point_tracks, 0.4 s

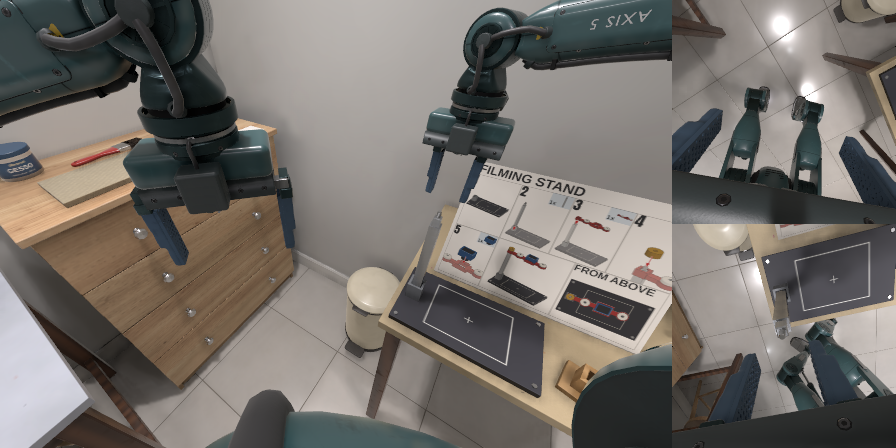R 191 -59 449, -4 80 60, 84 35 -41, 46. L -115 22 302, 0 77 64, 98 -14 17, 110. Base. Camera 1337, 0 -77 -64
0: (471.2, 114.9, 0.377)
1: (427.6, 182.8, 0.463)
2: (467.1, 194.3, 0.435)
10: (200.4, 141.7, 0.225)
11: (291.5, 234.1, 0.313)
12: (173.7, 251.6, 0.290)
base: (0.000, 0.000, 0.000)

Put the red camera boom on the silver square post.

0: (472.1, 114.9, 0.377)
1: (428.2, 182.8, 0.463)
2: (467.7, 194.3, 0.435)
10: (201.2, 141.7, 0.224)
11: (292.1, 234.1, 0.312)
12: (174.3, 251.6, 0.290)
base: (-0.012, -0.027, 0.054)
